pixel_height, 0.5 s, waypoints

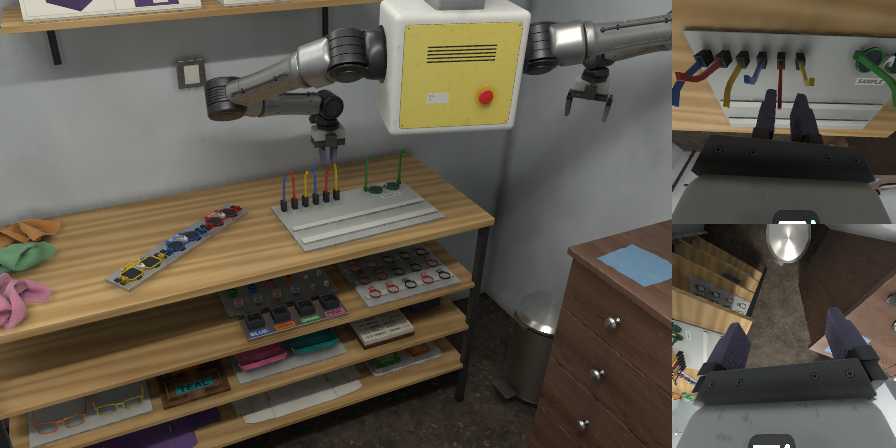R 745 653 1750, 0 100 0, 89 0 -45, 94. L -21 800 1746, 0 100 0, 96 0 28, 21. Base. Camera 959, 0 51 86, 100 0 0

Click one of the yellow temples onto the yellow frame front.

R585112306500500500500 L335155159500483499500 B500500500
